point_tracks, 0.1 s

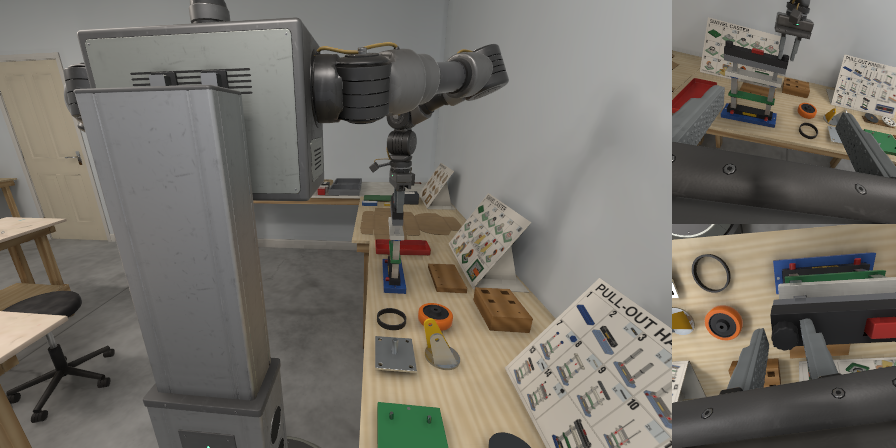R 208 -55 996, 2 94 33, -3 -33 94, 32. L -235 -169 1026, 98 17 -6, -11 33 -94, 110. Base. Camera 1353, -2 -94 -33
0: (399.3, 170.3, 0.956)
1: (399.2, 208.6, 0.971)
2: (395.6, 204.2, 1.020)
10: (232.9, 168.3, 1.033)
11: (260.1, 177.2, 0.965)
12: (272.4, 170.6, 1.087)
base: (0.000, 0.000, 0.000)

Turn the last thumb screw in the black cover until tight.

0: (399.3, 170.2, 0.956)
1: (398.2, 207.3, 0.985)
2: (396.6, 205.4, 1.007)
10: (232.9, 168.3, 1.033)
11: (260.1, 177.2, 0.965)
12: (272.5, 170.6, 1.087)
